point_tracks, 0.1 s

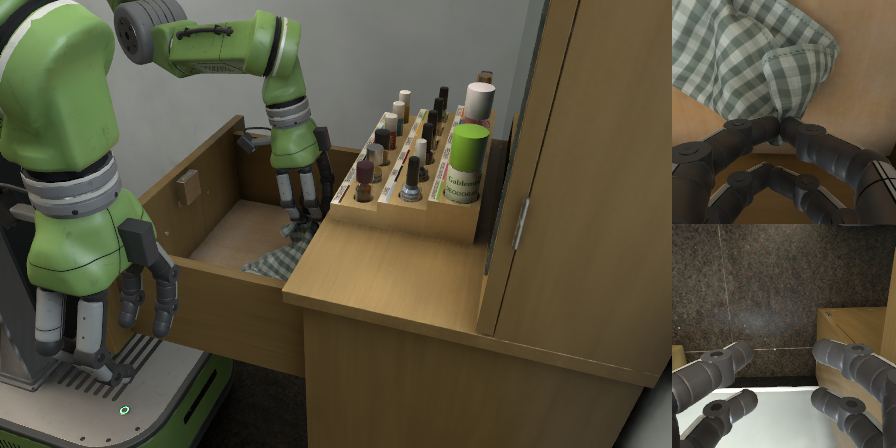R -186 103 465, -1 82 58, 30 -55 78, 37, tips 19 -27 147, 18 27 147, -18 26 147, -18 -27 146. L -32 -19 816, 21 84 50, 30 -54 78, 0, tips 18 3 148, 18 -10 147, -18 -12 149, -18 -4 143. Base. Camera 564, 1 -82 -57
0: (88.6, 228.8, 0.396)
1: (102.5, 364.4, 0.443)
2: (142.9, 317.4, 0.488)
3: (0.019, -0.027, 0.147)
4: (0.018, 0.027, 0.147)
5: (-0.018, 0.026, 0.147)
6: (-0.018, -0.027, 0.146)
10: (295.2, 139.0, 0.755)
11: (316.4, 207.3, 0.824)
12: (312.0, 214.1, 0.808)
13: (0.018, 0.003, 0.148)
14: (0.018, -0.010, 0.147)
15: (-0.018, -0.012, 0.149)
16: (-0.018, -0.004, 0.143)
base: (0.000, 0.000, 0.000)

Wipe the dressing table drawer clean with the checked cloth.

0: (88.7, 229.4, 0.396)
1: (102.3, 365.0, 0.443)
2: (142.7, 317.9, 0.488)
5: (-0.018, 0.026, 0.146)
10: (292.5, 167.7, 0.770)
11: (305.6, 232.0, 0.843)
12: (301.1, 239.1, 0.827)
13: (0.019, -0.031, 0.123)
14: (0.018, 0.035, 0.112)
15: (-0.018, 0.036, 0.111)
16: (-0.018, -0.040, 0.112)
